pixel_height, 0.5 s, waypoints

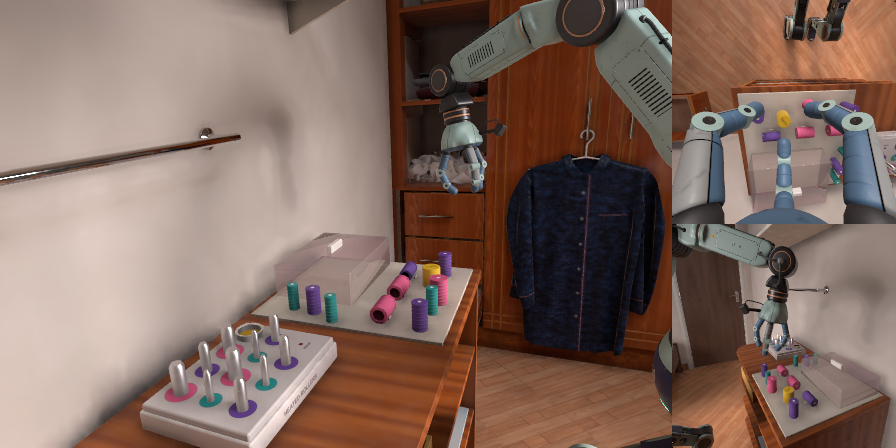R 299 224 1069, 13 97 -19, -81 -1 -59, 53, tips 0 -34 147, 30 17 146, -30 17 146. Base. Camera 486, -2 27 96, 100 7 0

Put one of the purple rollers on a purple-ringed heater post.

R462201218477556530500t500499500i500500500m500500500
